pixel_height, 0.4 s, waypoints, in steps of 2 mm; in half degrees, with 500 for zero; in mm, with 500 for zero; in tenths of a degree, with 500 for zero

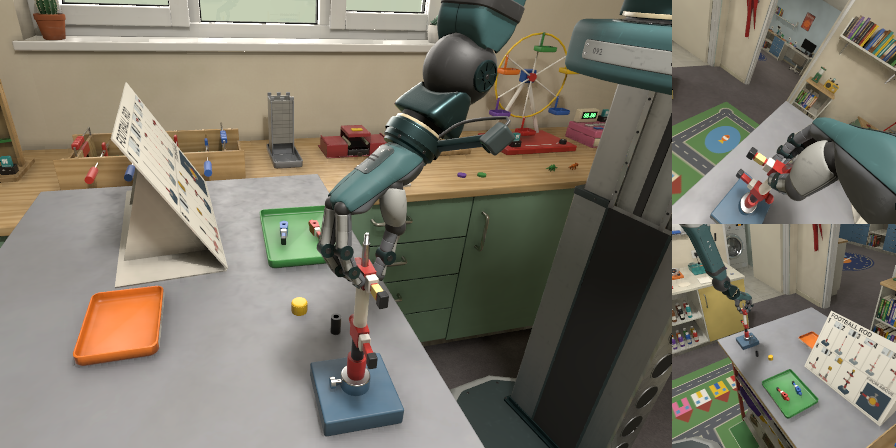R 43 278 414, 6 98 -19, -95 0 -31, 11, tips 15 34 124, 24 59 125, 6 60 125. Base. Camera 1282, 2 47 88, 100 -4 0

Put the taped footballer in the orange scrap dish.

R371201544500500500489t501512496i499493497m500493497
